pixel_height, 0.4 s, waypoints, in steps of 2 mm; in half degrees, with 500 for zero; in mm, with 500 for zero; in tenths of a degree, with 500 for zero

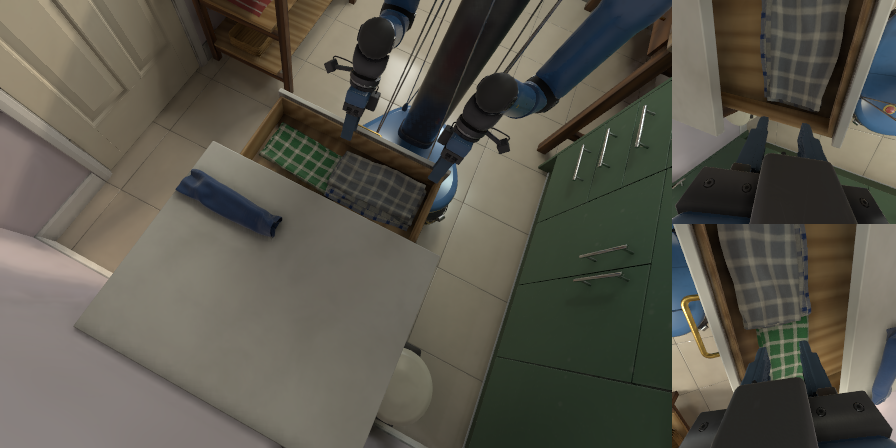R 93 688 474, -14 93 -34, -34 -37 -86, 40. L 318 687 361, -20 93 -32, 49 37 79, 40. Base. Camera 1521, 8 95 30, 100 -8 0

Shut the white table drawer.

R350126418499500500500 L438169418499500500500 B411499499
